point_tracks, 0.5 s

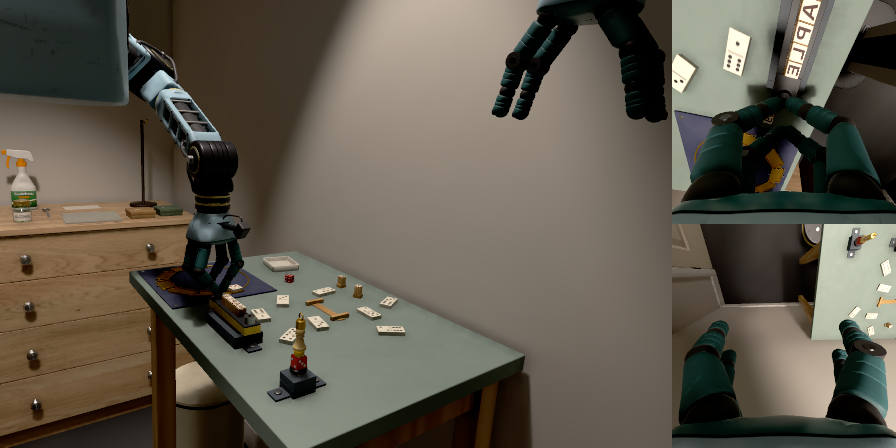R 229 -115 448, -6 98 20, -58 -20 79, 112, tips 19 -66 131, 19 66 131, -19 66 131, -19 -66 131. L -221 107 826, -5 98 19, -64 12 -76, 1, tips 19 9 128, 19 -9 129, -19 -3 131, -19 6 130. Base. Camera 343, 6 -98 -20
0: (592.4, -29.6, 0.424)
1: (646.9, 104.0, 0.396)
2: (511.1, 105.0, 0.499)
3: (0.019, -0.066, 0.131)
4: (0.019, 0.066, 0.131)
5: (-0.019, 0.066, 0.131)
6: (-0.019, -0.066, 0.131)
10: (211.9, 217.2, 0.803)
11: (206.8, 284.2, 0.818)
12: (216.9, 281.7, 0.834)
13: (0.019, 0.009, 0.128)
14: (0.019, -0.009, 0.129)
15: (-0.019, -0.003, 0.131)
16: (-0.019, 0.006, 0.130)
base: (0.000, 0.000, 0.000)

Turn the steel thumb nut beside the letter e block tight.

0: (593.2, -29.2, 0.424)
1: (647.4, 104.5, 0.396)
2: (511.6, 105.2, 0.500)
10: (216.4, 220.1, 0.807)
11: (210.1, 285.9, 0.826)
12: (221.2, 284.6, 0.836)
13: (0.018, -0.009, 0.119)
14: (0.019, 0.021, 0.109)
15: (-0.019, 0.030, 0.105)
16: (-0.019, -0.027, 0.106)
